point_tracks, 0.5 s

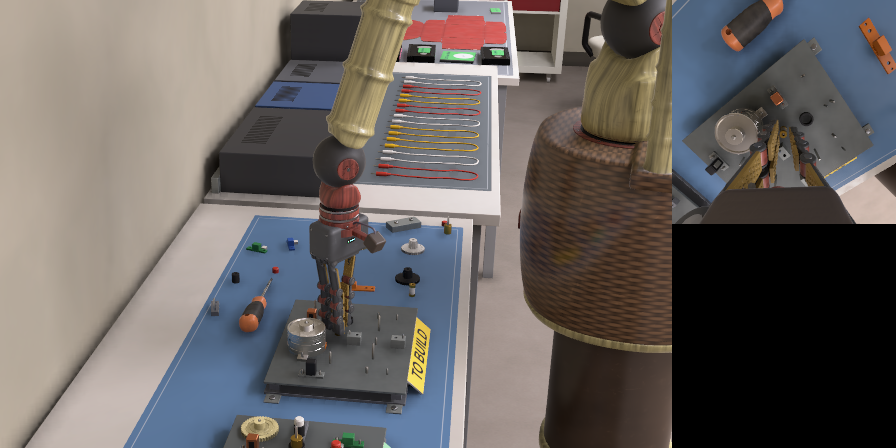R 5 155 1602, 0 91 41, 69 -30 66, 17. Base. Camera 847, 0 -91 -41
0: (338.1, 251.4, 1.553)
1: (330.4, 320.2, 1.589)
2: (345.5, 312.3, 1.614)
base: (0.000, 0.000, 0.000)

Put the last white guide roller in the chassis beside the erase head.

0: (352.8, 216.5, 1.564)
1: (343.4, 286.1, 1.599)
2: (361.7, 278.0, 1.626)
